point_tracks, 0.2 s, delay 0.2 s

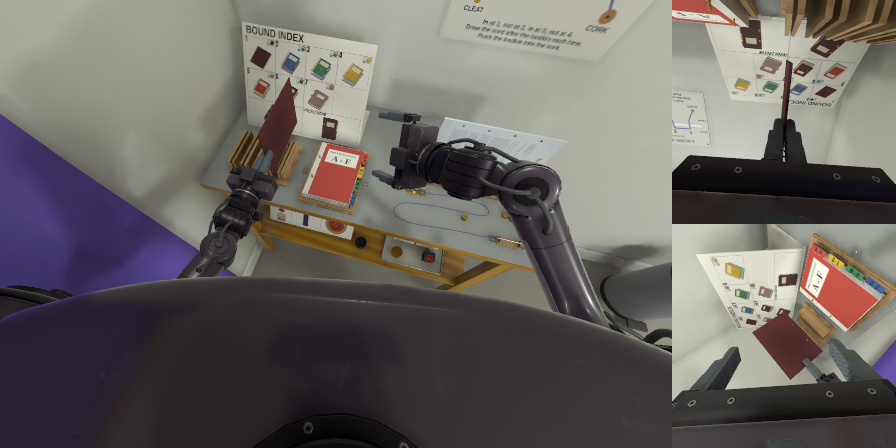R 99 -167 548, -50 -43 75, -5 88 47, 110. L -183 -184 678, 27 -87 40, -96 -25 11, 2. Base. Camera 707, 0 -42 -91
0: (423.6, 158.7, 0.458)
1: (385.2, 112.4, 0.517)
2: (377.1, 174.6, 0.578)
10: (247.9, 191.1, 0.630)
11: (262.4, 153.0, 0.679)
12: (270.2, 154.8, 0.677)
base: (0.000, 0.000, 0.000)

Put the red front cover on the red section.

0: (423.6, 158.7, 0.457)
1: (385.2, 112.4, 0.517)
2: (377.1, 174.6, 0.578)
10: (253.3, 193.6, 0.628)
11: (267.7, 154.9, 0.676)
12: (275.1, 157.4, 0.677)
